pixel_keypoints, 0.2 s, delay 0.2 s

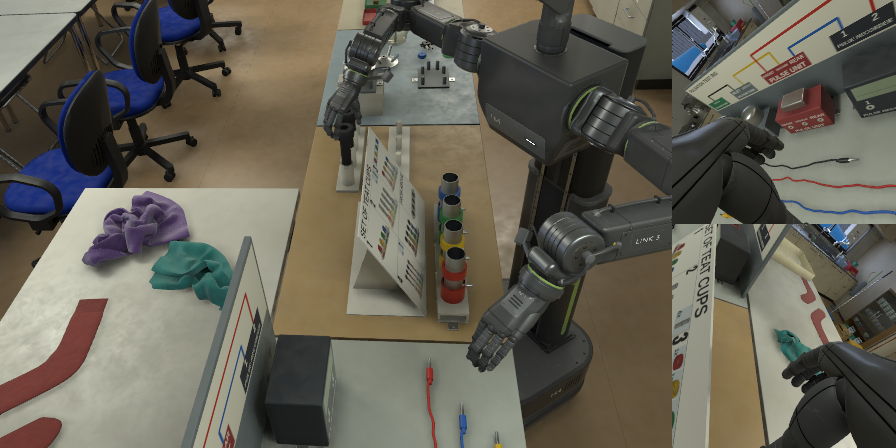R 29 -247 1536, 8 74 67, -71 52 -49, 75, tips 12 -4 104, 17 83 105, 3 83 105, -11 83 103, -23 83 89. L 254 185 934, 8 73 67, 86 -39 32, 81, tips 13 10 103, 18 -89 104, 3 -90 105, -11 -90 102, -24 -88 86. Base. Camera 1140, -8 -74 -67

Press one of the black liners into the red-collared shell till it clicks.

R503288571519338561492353575t500500500m500500500r500500500l500500500 L668599500684653500635696500 B500500500
